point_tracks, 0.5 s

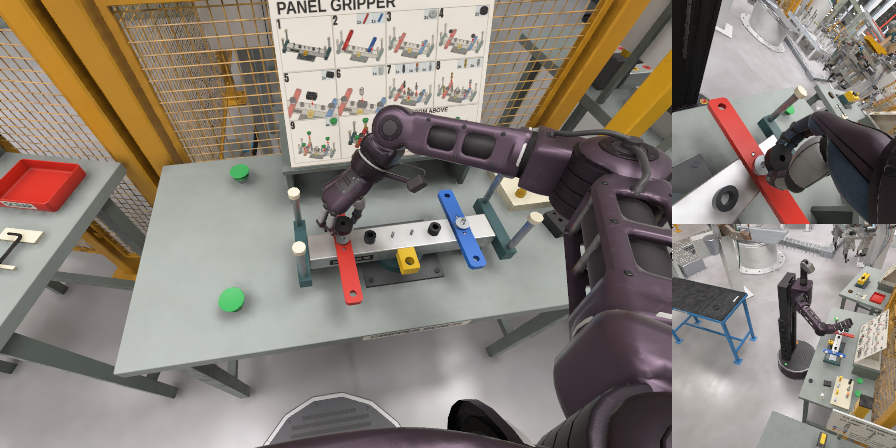R 13 2 584, 0 57 82, -88 38 -27, 30, tips 11 17 104, 20 59 105, 5 59 105, -8 36 47, -18 35 43. Base. Head -8 55. Camera 605, 0 -57 -82
0: (343.5, 180.2, 0.485)
1: (353.5, 218.8, 0.591)
2: (330.3, 229.0, 0.577)
3: (0.011, 0.017, 0.104)
4: (0.020, 0.059, 0.105)
5: (0.005, 0.059, 0.105)
6: (-0.008, 0.036, 0.047)
7: (-0.018, 0.035, 0.043)
base: (0.000, 0.000, 0.000)
head: (-0.141, 0.959)

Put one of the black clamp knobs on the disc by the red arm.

0: (344.0, 184.9, 0.490)
1: (350.4, 223.9, 0.593)
2: (334.3, 231.0, 0.584)
3: (0.014, 0.036, 0.101)
4: (0.019, 0.049, 0.103)
5: (0.005, 0.052, 0.103)
head: (-0.139, 0.959)
